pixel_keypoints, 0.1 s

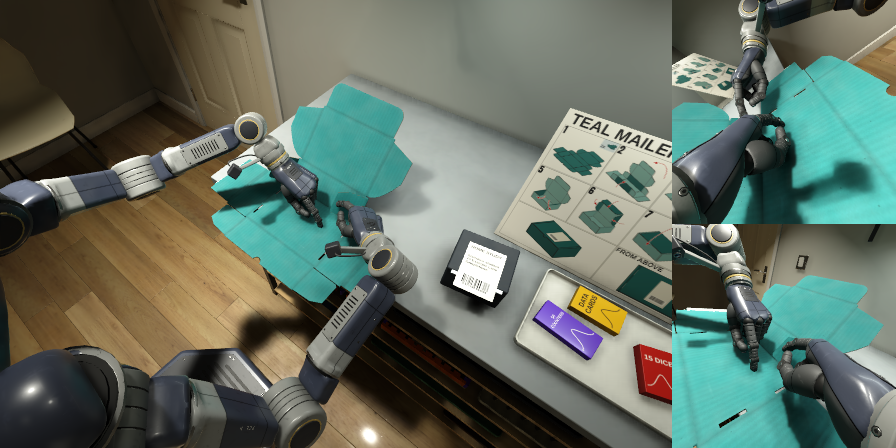R 17 15 812, -37 22 90, 7 -96 27, 0, tips 33 78 95, 30 110 121, 6 40 64, -10 37 59, -22 37 55. L -84 -32 874, 11 64 76, -82 -38 43, 0, tips 33 -78 94, 29 -111 121, 6 -40 64, -10 -38 58, -22 -37 55. Base. Camera 1505, -3 -59 -80

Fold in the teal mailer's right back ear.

R529489512507513512506501511t500500500i500501500m500500500r500500501l500500500 L459433507463481508469485509t500500500i498506502m500500500r500500500l500500500 B500500500
